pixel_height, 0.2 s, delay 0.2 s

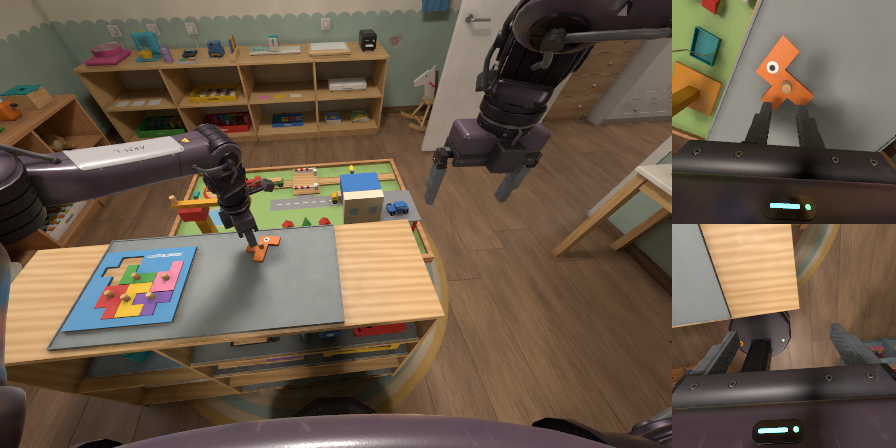R 214 286 310, 0 100 0, 100 0 4, 110. L -239 547 424, 0 100 -1, 51 0 -86, 29. Base. Camera 624, -1 76 65, 100 1 0

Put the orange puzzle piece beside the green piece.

R465194338 L258238063500498500500 B500500500
